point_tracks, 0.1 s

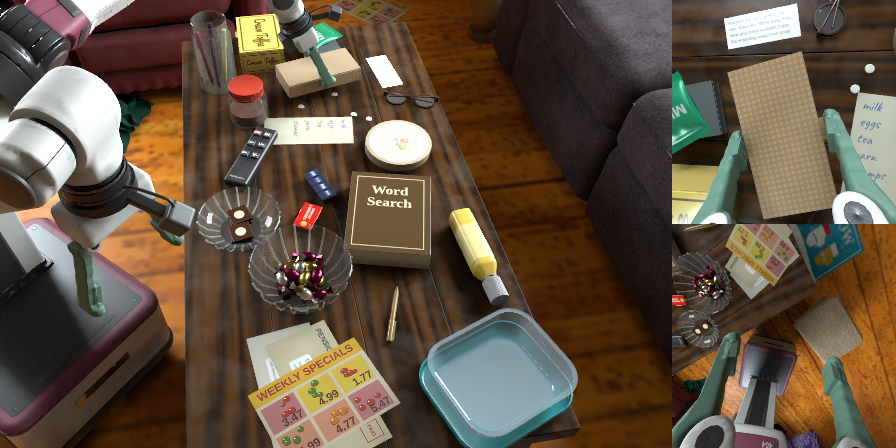R -221 46 671, 0 65 76, -58 62 -53, 100. L -38 -347 1368, 34 50 80, 40 69 -60, 91. Camera 1350, 0 -65 -76
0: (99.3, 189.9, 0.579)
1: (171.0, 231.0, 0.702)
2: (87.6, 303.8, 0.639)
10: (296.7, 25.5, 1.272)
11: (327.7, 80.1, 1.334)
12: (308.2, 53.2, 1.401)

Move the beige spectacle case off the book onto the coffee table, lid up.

0: (99.5, 189.9, 0.579)
1: (171.2, 231.0, 0.703)
2: (87.8, 303.8, 0.639)
10: (292.8, 24.4, 1.287)
11: (324.4, 75.4, 1.356)
12: (303.3, 52.0, 1.414)
